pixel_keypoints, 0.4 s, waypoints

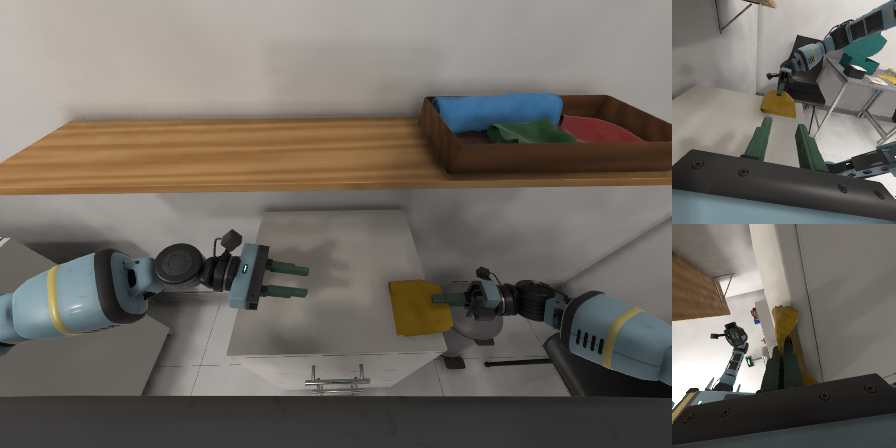R 251 189 564, -97 7 21, 21 65 73, 3. L -68 114 447, 95 19 24, 1 78 -63, 34. Base. Head 0 49. Camera 1322, 0 -66 -75

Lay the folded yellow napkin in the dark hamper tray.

R660580333598594412602601417 B500500500 E500499
